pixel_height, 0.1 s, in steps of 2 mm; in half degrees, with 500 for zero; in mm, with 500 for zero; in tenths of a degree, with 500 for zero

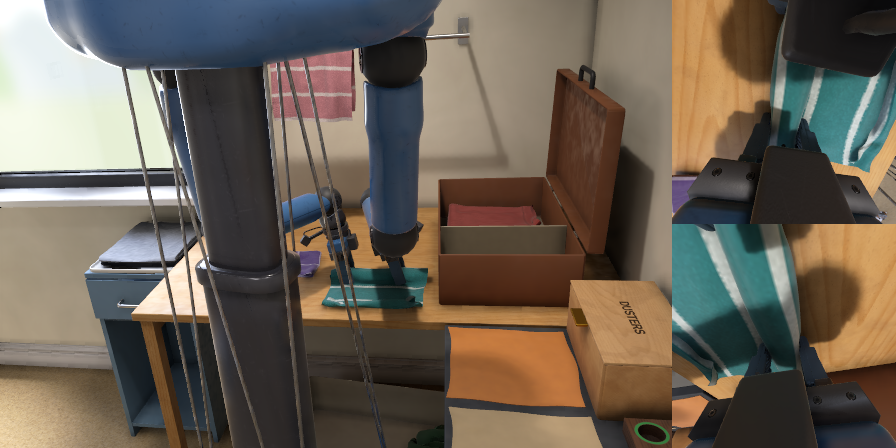R 118 737 1388, 25 97 -4, 17 0 99, 41. L -19 738 1411, 19 98 -4, -16 0 -99, 37. Base. Camera 1516, -3 38 92, 100 8 0

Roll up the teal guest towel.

R400274389500500500495 L349274389500500500497 B500500500
